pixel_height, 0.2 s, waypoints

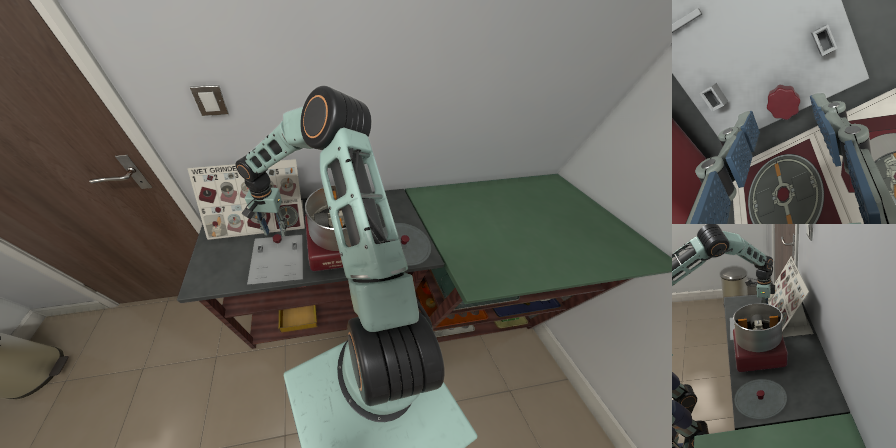R -231 643 545, 2 100 0, -99 2 10, 54. Base. Camera 713, 0 75 67, 100 0 0

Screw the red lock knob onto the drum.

R274231062500501500500 B500500500
